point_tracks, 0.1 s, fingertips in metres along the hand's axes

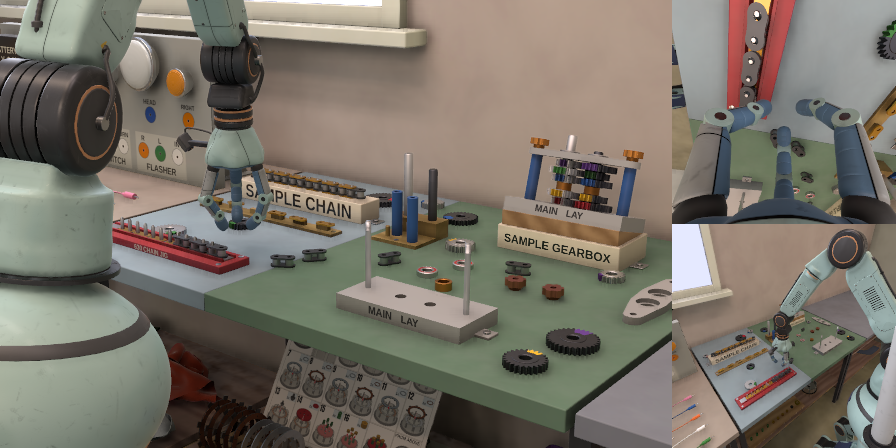R -156 -9 1533, 0 95 33, 81 -19 55, 33, tips 0 -25 147, 21 12 147, -21 12 147. Base. Camera 480, -1 -96 -28
0: (233.4, 143.4, 1.494)
1: (221.5, 220.7, 1.518)
2: (250.7, 214.4, 1.547)
3 thumb: (0.000, -0.025, 0.147)
4 index: (0.021, 0.012, 0.147)
5 middle: (-0.021, 0.012, 0.147)
base: (0.000, 0.000, 0.000)

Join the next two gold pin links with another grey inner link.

0: (252.3, 144.8, 1.492)
1: (243.2, 223.4, 1.510)
2: (265.4, 215.2, 1.550)
